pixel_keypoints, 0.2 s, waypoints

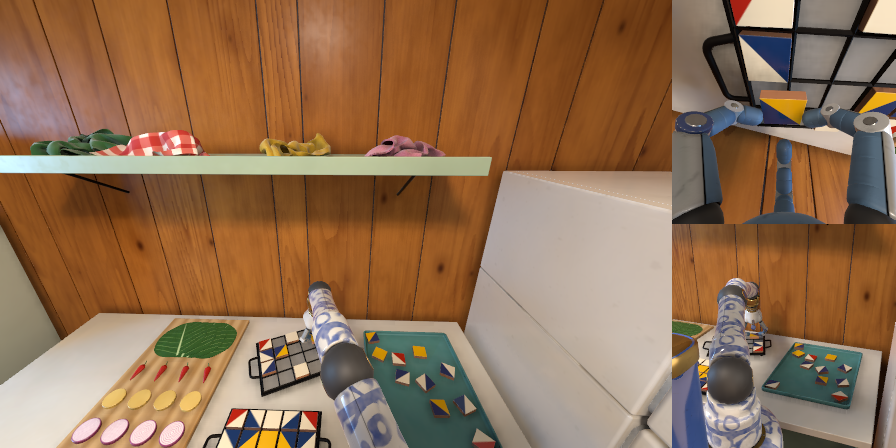R -82 408 912, -12 76 63, -99 -17 1, 41, tips 0 -34 134, 26 16 134, -18 11 130. Base. Camera 768, 0 -94 -35

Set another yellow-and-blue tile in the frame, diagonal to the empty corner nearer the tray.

R473636501477663500466660500t500506498i494491496m501499500 B500500500
